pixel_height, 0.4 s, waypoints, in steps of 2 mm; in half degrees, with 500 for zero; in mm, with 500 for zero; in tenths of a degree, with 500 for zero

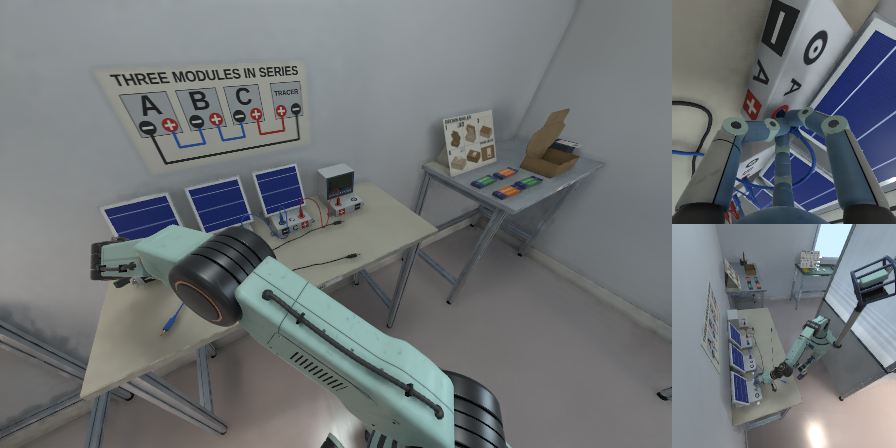R -517 525 482, -25 69 68, -26 -72 64, 0, tips 0 -1 137, 10 4 143, -11 4 143. Base. Camera 1444, 0 63 77, 100 0 0

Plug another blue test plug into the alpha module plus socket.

R171255460499500500516t500479509i508507503m492507503 B500500500
